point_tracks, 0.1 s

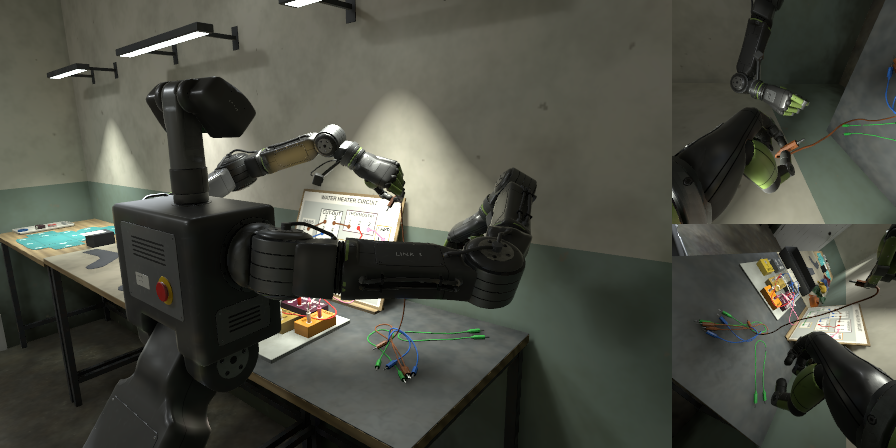R 303 98 1040, 17 89 41, -85 -8 53, 12, tips 17 28 107, 17 66 108, 6 44 74, -10 40 66, -21 39 59. L 152 -58 1120, 57 60 56, -61 -15 78, 1, tips 18 -34 107, 19 -54 109, 7 -45 63, -10 -43 56, -22 -42 51. Base. Camera 564, -4 -98 -21
0: (462.9, 219.0, 0.990)
1: (472.8, 266.4, 1.032)
2: (459.1, 264.6, 1.049)
3: (0.017, 0.028, 0.107)
4: (0.017, 0.066, 0.108)
5: (0.006, 0.044, 0.074)
6: (-0.010, 0.040, 0.066)
7: (-0.021, 0.039, 0.059)
10: (370.8, 167.4, 1.053)
11: (392.9, 199.4, 1.128)
12: (398.9, 200.3, 1.112)
13: (0.018, -0.034, 0.107)
14: (0.019, -0.054, 0.109)
15: (0.007, -0.045, 0.063)
16: (-0.010, -0.043, 0.056)
17: (-0.022, -0.042, 0.051)
base: (0.000, 0.000, 0.000)

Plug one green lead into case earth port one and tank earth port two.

0: (463.0, 219.0, 0.990)
1: (472.9, 266.5, 1.032)
2: (459.0, 264.7, 1.049)
3: (0.018, 0.028, 0.107)
4: (0.017, 0.066, 0.107)
10: (373.3, 179.0, 1.085)
11: (393.0, 211.8, 1.157)
12: (398.6, 212.9, 1.142)
13: (0.018, -0.044, 0.103)
14: (0.023, -0.037, 0.095)
16: (-0.011, -0.043, 0.056)
17: (-0.021, -0.042, 0.051)
